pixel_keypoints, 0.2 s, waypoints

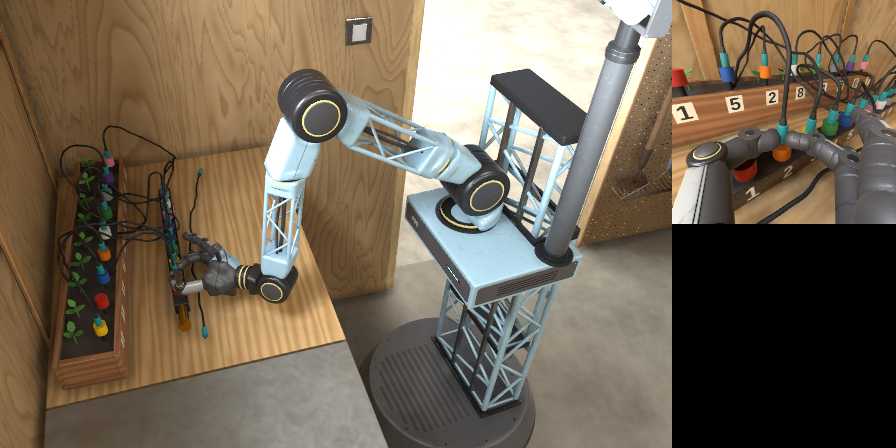R -404 115 1572, -96 -8 28, 27 -61 74, 4, tips 0 -16 159, 30 95 176, 0 11 161, -30 95 176. Base. Camera 2073, 2 -75 -66

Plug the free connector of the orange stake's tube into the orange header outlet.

R385578505341575507343568504t500525481i500500500m500463466r500500500 B500500500
